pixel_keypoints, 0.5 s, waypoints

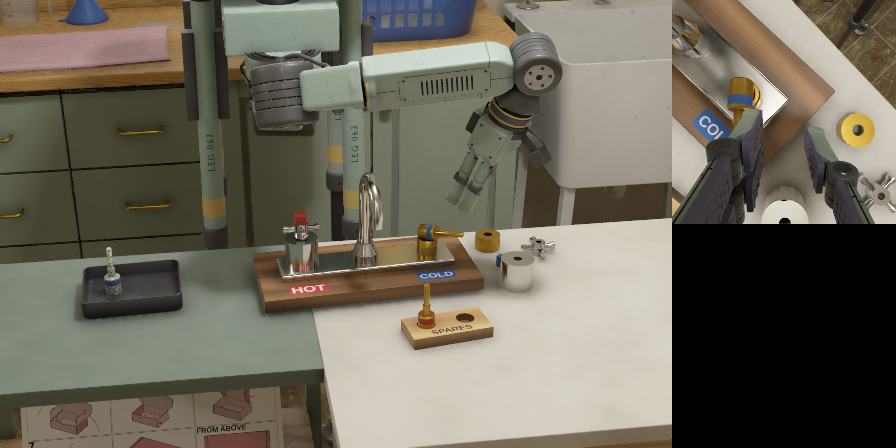R 206 -48 1701, -31 73 61, 58 -37 72, 30. Camera 838, -2 -90 -44

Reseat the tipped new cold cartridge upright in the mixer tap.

R660415481611498486628481486
